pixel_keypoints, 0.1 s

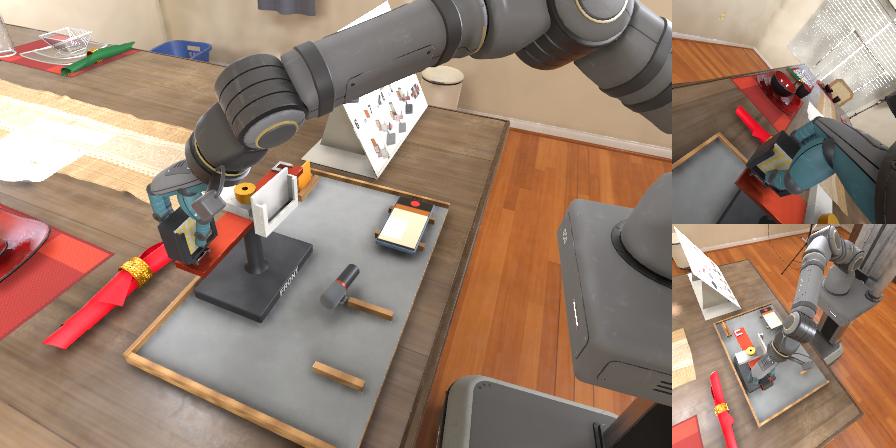R -180 12 503, -7 76 65, -92 -30 25, 18, tips 12 21 104, 17 51 106, 3 52 105. Base. Camera 515, 2 -77 -64

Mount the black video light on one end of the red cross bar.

R327384506355517509338509501t504527491i500484493m500492497 B500500500
